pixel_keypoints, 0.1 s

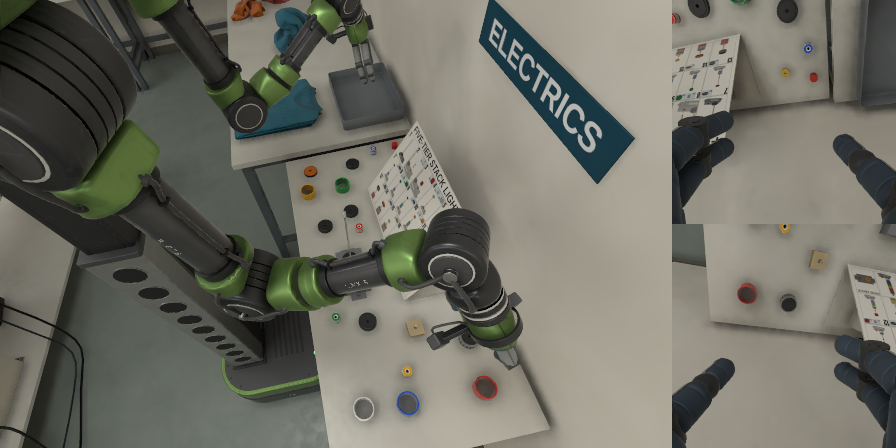R 235 168 563, 29 38 88, -46 -75 48, 77, tips 0 -48 146, 12 47 147, -12 47 147. L 94 -446 990, 34 60 73, 10 -79 60, 77, tips 0 48 146, 12 -47 147, -12 -47 147. Base. Camera 947, -9 -56 -83

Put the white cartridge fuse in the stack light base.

R644645549659700539621620540t500500500i500500500m500500500 L520219525532266524531294520t500500500i500500500m500500500 B500500500
